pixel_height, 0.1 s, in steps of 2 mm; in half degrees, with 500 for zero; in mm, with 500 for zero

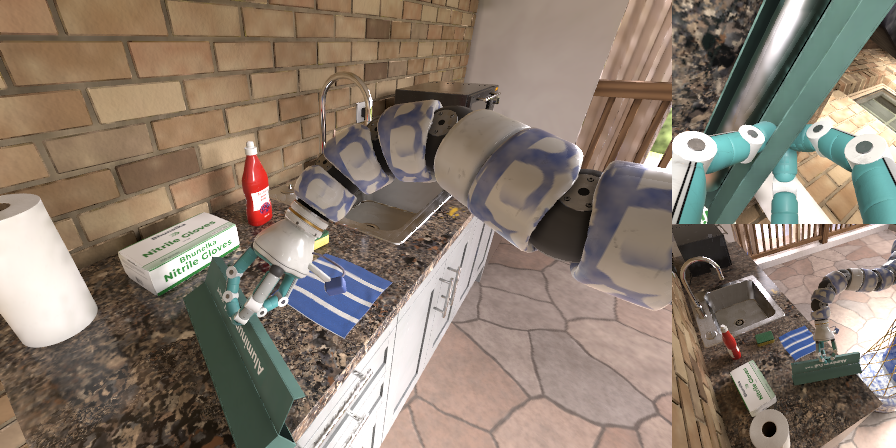R -137 332 322, -58 72 -39, -59 -70 -40, 6, tips 0 -13 145, 8 5 144, -8 5 144. Camera 1345, 0 50 87, 100 1 0

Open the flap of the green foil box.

R251314502497500503503t500500501i503501501m497501501
